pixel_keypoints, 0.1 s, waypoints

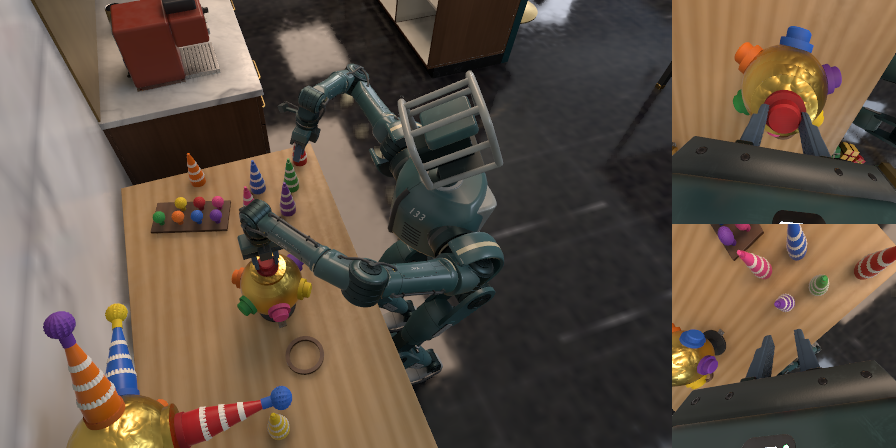R -117 -219 1472, -23 63 74, 29 -69 67, 29. L -188 102 1260, -1 58 81, 95 -26 19, 42. Base. Camera 1334, -1 -59 -81

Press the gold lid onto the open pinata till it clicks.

R469350499460402499465388499 L424518499439550499421559500 B499500500
